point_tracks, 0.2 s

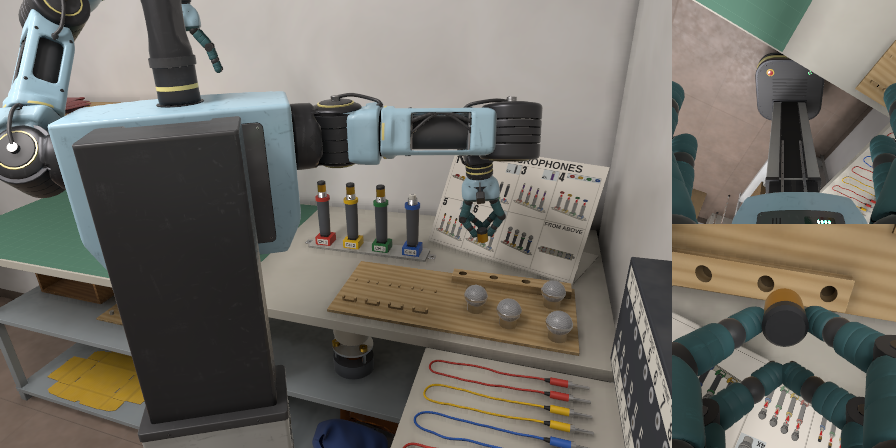R 349 10 1162, 17 90 41, -96 5 28, 18, tips 19 -17 130, 19 18 131, -19 4 126, -19 -6 127. L -335 -354 1109, 6 91 40, 99 -11 11, 112, tips 19 66 131, 19 -66 131, -19 -66 131, -19 66 131. Base. Camera 1441, -6 -91 -40
0: (478.9, 180.2, 1.113)
1: (489.6, 226.7, 1.157)
2: (473.0, 227.5, 1.168)
3: (0.019, -0.017, 0.130)
4: (0.019, 0.018, 0.131)
5: (-0.019, 0.004, 0.126)
6: (-0.019, -0.006, 0.127)
10: (177.9, 9.9, 1.061)
11: (217.2, 65.1, 1.116)
12: (158.1, 69.6, 1.102)
13: (0.019, 0.066, 0.131)
14: (0.019, -0.066, 0.131)
15: (-0.019, -0.066, 0.131)
16: (-0.019, 0.066, 0.131)
base: (0.000, 0.000, 0.000)

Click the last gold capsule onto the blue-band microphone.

0: (456.6, 165.6, 1.149)
1: (466.0, 210.6, 1.197)
2: (456.3, 211.7, 1.203)
3: (0.019, 0.003, 0.121)
4: (0.019, -0.013, 0.114)
5: (-0.019, -0.012, 0.116)
6: (-0.019, 0.011, 0.116)
10: (177.8, 9.9, 1.061)
11: (217.2, 65.1, 1.116)
12: (158.2, 69.7, 1.102)
